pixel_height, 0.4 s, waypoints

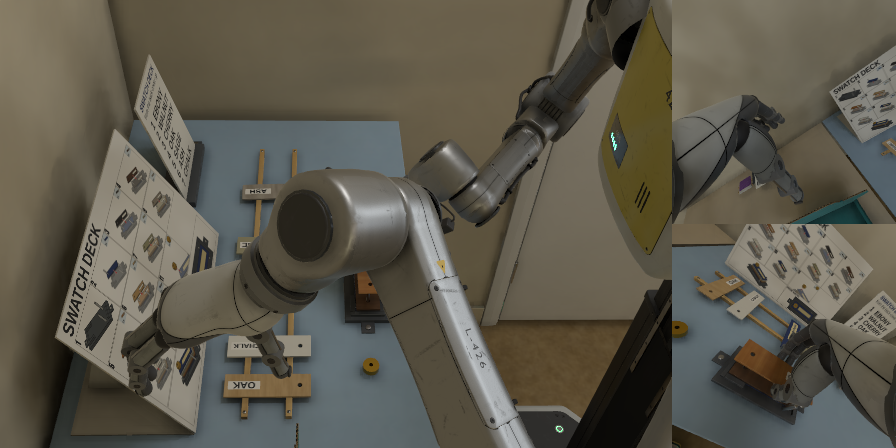R 82 999 860, -2 100 0, -100 -2 -2, 38, tips 14 24 134, 26 77 135, 8 78 135, -11 47 60. L -98 597 387, 0 100 0, 100 0 2, 104, tips 9 10 133, 25 -112 135, 6 -113 135, -11 -113 131. Base. Camera 1076, 2 73 69, 100 -2 0

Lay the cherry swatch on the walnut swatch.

R366258074500500500485t499511498i499495499m499495499r500500500 L215359479
